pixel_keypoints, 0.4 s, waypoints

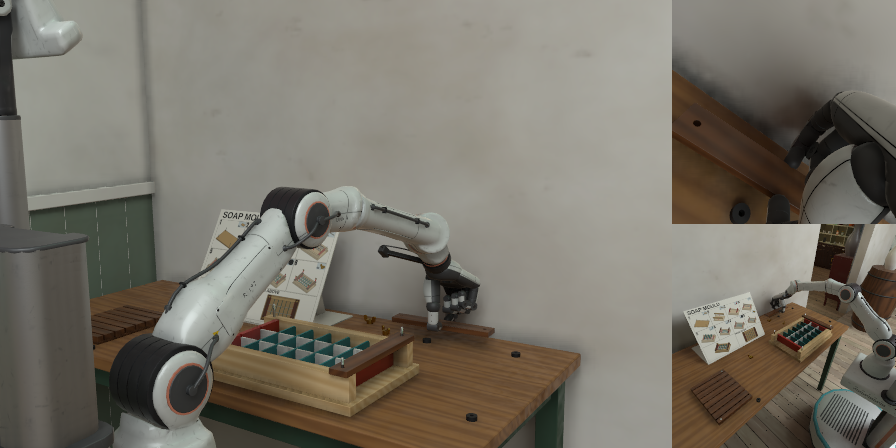R 256 248 1745, 3 98 18, 55 -17 82, 18, tips 24 39 154, 24 95 156, 9 61 93, -14 58 83, -30 58 75. Base. Camera 558, -2 -99 -16

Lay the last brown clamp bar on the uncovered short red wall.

R606577499604652502608649496t501509497i501491497m500503496r499502497l500502497 B500500500
